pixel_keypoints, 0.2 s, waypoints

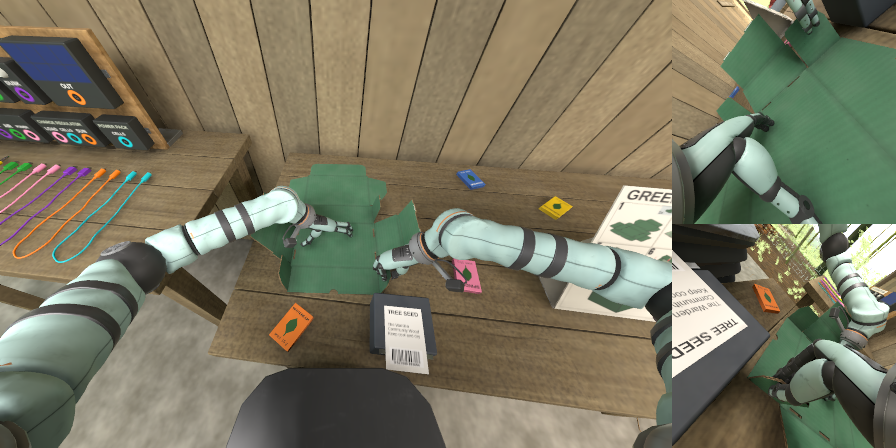R 122 125 536, 0 61 79, -99 -10 8, 1, tips 13 31 105, 18 44 106, 4 45 106. L -26 50 667, 2 60 80, -97 20 -12, 81, tips 15 32 88, 18 -110 90, 4 -111 90. Base. Head 0 44. Camera 557, 0 -61 -79

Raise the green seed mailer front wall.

R560537503552576503546574502t503520491i499489494m500494496 L489490516474532509506522514t503498502i500499500m500512507 B500500500
